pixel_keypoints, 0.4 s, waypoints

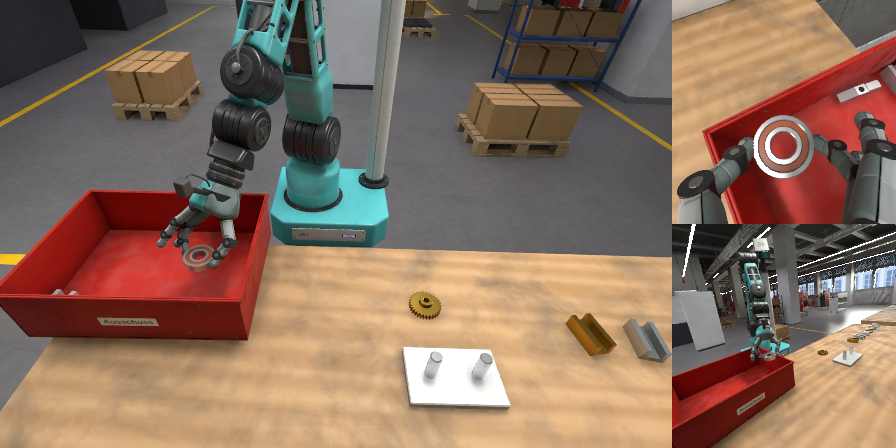R -229 50 593, -33 94 5, -90 -33 29, 44, tips 0 -31 121, 19 65 122, 0 28 123, -19 65 122. Camera 583, 3 -77 -64

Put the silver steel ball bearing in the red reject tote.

R359477587349577589330561585t500536484i500500500m500451470r500500500
